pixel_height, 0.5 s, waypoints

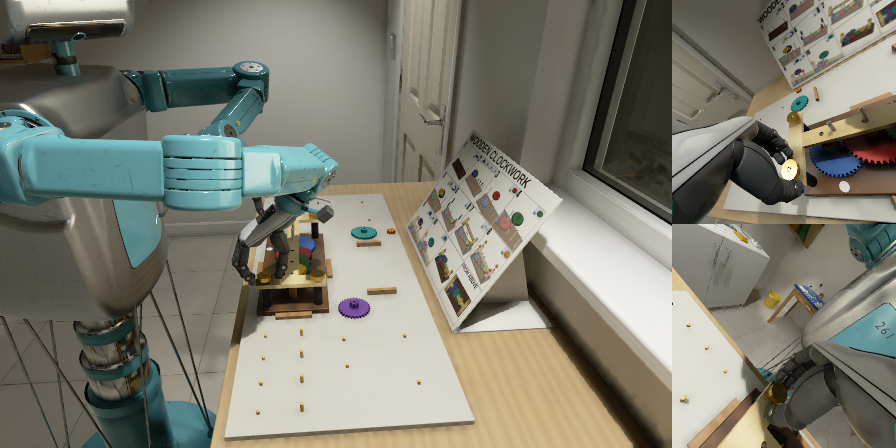R -139 471 722, 0 100 0, -97 0 -24, 34, tips 15 22 124, 24 71 125, 6 71 125. L -156 469 992, 0 100 0, -83 0 -55, 33, tips 15 -23 125, 24 -71 126, 6 -71 126. Base. Camera 564, 0 45 89, 100 1 0

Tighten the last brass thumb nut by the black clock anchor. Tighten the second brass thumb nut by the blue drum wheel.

R264273094500505500483t500507500i500490500m500490500 L273211095500504500487t500498499i500512500m500512500 B500500500
